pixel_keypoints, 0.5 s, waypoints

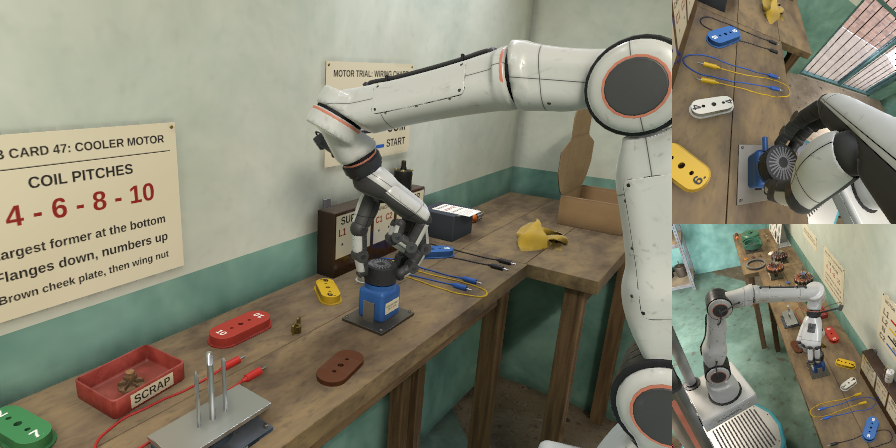R 84 78 950, -15 96 25, 93 4 37, 49, tips 22 30 177, 34 101 178, 9 100 178, -14 61 79, -31 59 72. Camera 448, 2 -96 -29

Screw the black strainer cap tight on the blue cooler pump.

R556468491529557518559567479t504543487i497477494m499480493r500500499l501500501
